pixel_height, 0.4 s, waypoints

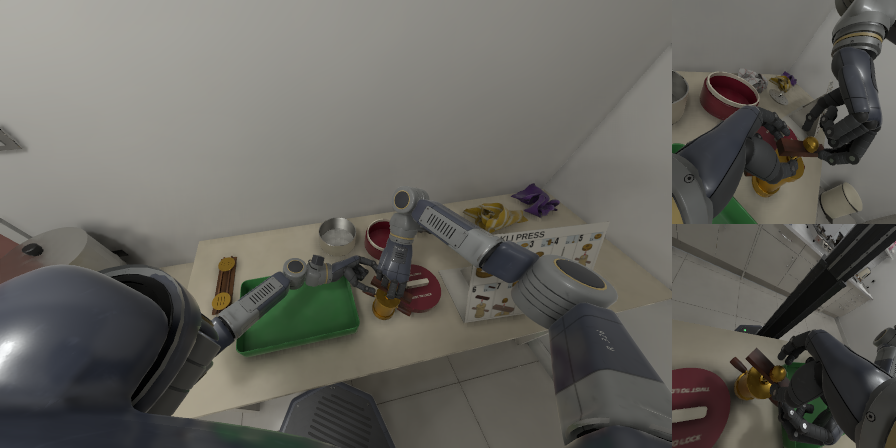R 162 575 282, 0 100 -1, -28 -1 -96, 40, tips 15 19 124, 24 74 125, 6 74 125, -10 40 66, -22 39 59. L 115 608 306, 83 30 -47, -49 0 -87, 39, tips 15 -20 124, 24 -74 125, 6 -74 125, -10 -40 66, -22 -39 60. Base. Head 20 49. Camera 760, 0 75 66, 100 0 0

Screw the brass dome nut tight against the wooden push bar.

R393284177500500500492t500506500i500494500m500493500r500500500l500500500 L374281152500500500501t500500500i500499500m500499500l500500500 B500500500
